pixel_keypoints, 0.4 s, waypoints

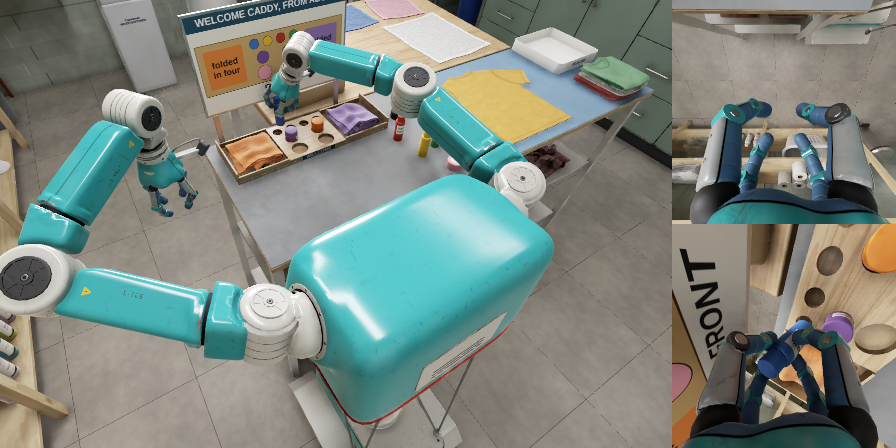R -168 -340 1094, -38 35 86, -3 92 -39, 25, tips 0 -19 123, 21 0 123, 0 19 123, -18 0 123. L -334 -46 787, -1 63 77, 97 19 -14, 40, tips 0 27 123, 27 0 123, 0 -27 123, -27 0 123. Base. Camera 747, 2 -63 -78

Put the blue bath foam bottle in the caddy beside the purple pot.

R450295515439330511439341517t500508496i486499494m502487494r513499495 L319399500354469499326460501t500501500i501500501m500500500r500500500
